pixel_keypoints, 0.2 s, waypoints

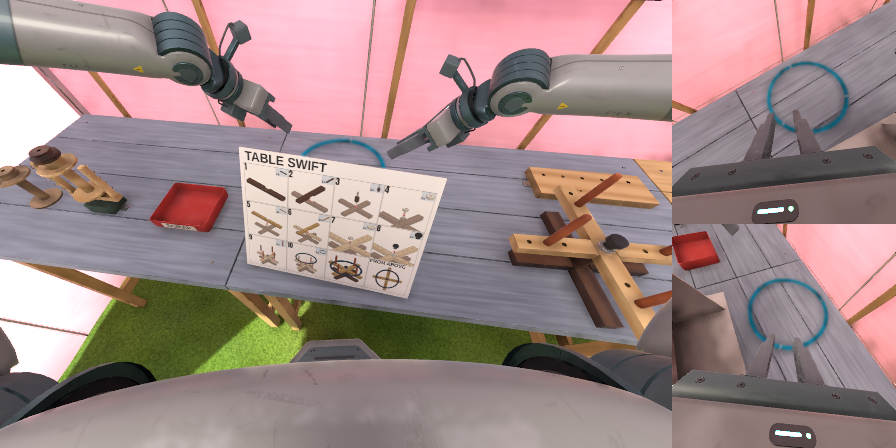R 155 -188 581, -47 9 88, 66 -63 42, 34. L -142 -254 592, 34 2 94, 84 45 -31, 34. Base. Camera 578, 0 -56 -83

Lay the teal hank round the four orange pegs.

R592360541551395549566383540 L426323625459360608444351603 B500500500
